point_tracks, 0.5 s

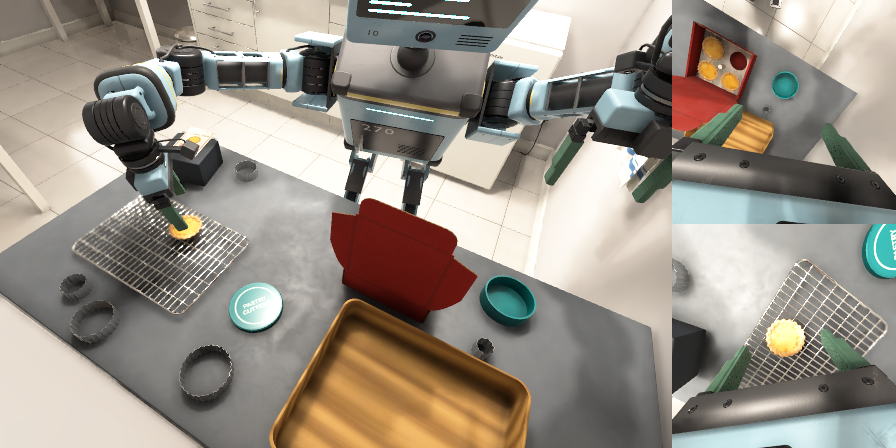R -326 -37 707, 12 62 77, 32 71 -62, 98. L 369 -57 480, -6 66 75, 97 22 -11, 110. Base. Camera 628, 6 -66 -75
0: (147.0, 161.4, 0.615)
1: (177.6, 187.1, 0.744)
2: (179.7, 225.7, 0.671)
10: (662.9, 104.0, 0.390)
11: (645.9, 192.0, 0.472)
12: (548.5, 173.2, 0.487)
base: (0.000, 0.000, 0.000)

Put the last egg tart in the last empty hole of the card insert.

0: (145.2, 171.6, 0.632)
1: (177.0, 194.2, 0.762)
2: (177.4, 233.3, 0.688)
10: (663.3, 103.5, 0.390)
11: (646.1, 191.7, 0.472)
12: (548.7, 172.8, 0.487)
